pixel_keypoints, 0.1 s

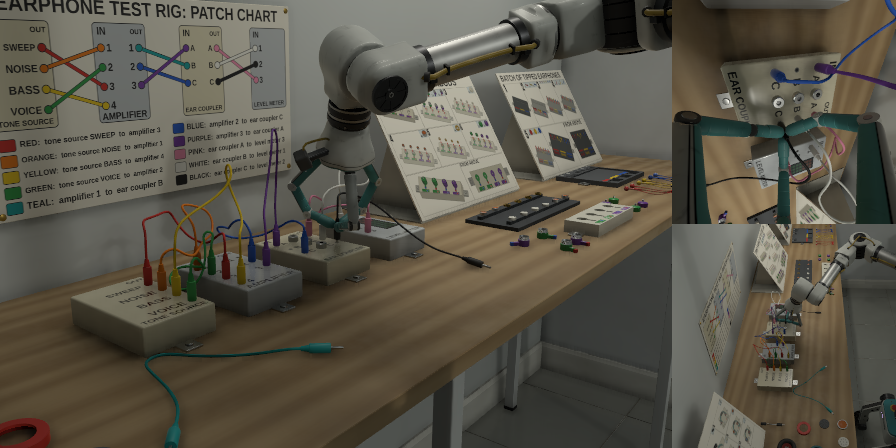R 0 24 1043, -8 81 58, -23 -59 78, 5, tips 0 -7 165, 9 4 166, -9 5 166. Base. Camera 318, 0 -97 -25

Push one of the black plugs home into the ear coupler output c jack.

R506425500501530502497517498t500508496i486493491m514493492 B500500500
